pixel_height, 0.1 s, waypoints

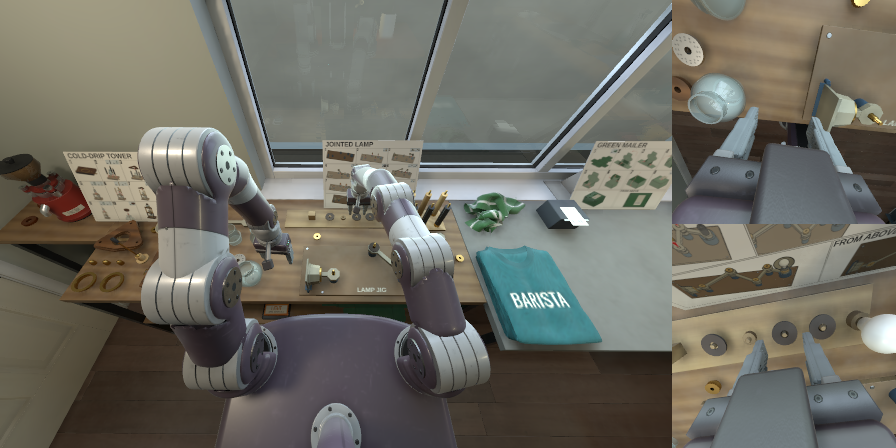R 92 754 609, 1 100 8, 100 -1 0, 50. L -188 668 339, -1 100 0, 100 1 -8, 68. Base. Head 0 54. Camera 820, 0 81 58, 100 0 0

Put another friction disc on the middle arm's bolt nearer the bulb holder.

R356210065501500500500 L278257152500500500500 B500499500 E499497
